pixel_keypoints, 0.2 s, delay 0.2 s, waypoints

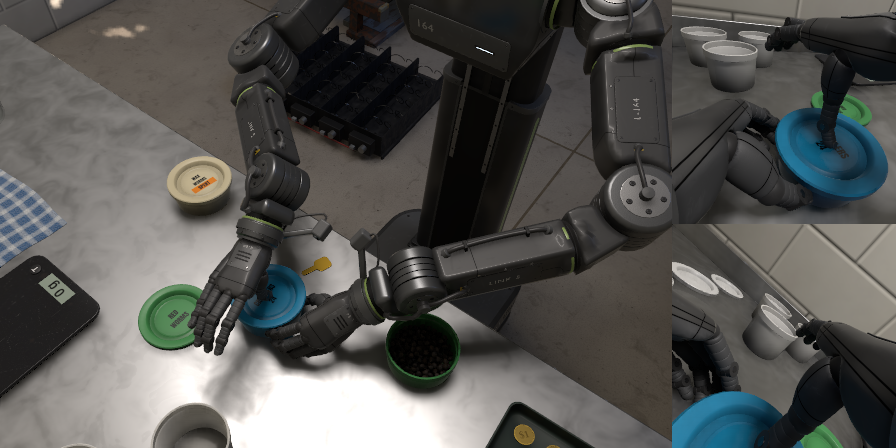R -126 140 804, -11 89 44, -38 37 -85, 81, tips 12 -31 89, 18 110 90, 3 110 91, -11 111 88, -26 104 71. L -65 134 852, -58 7 81, 62 -61 49, 58, tips 12 -6 105, 17 -79 105, 4 -75 105, -10 -72 102, -23 -74 92. Camera 770, 0 -64 -77

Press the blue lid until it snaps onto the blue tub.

R409520484422614482382667478t501500500i500500500m500500500r500500500l500501499 L502646500472608502433667498t500503500i500496500m500498500r500497500l499496499
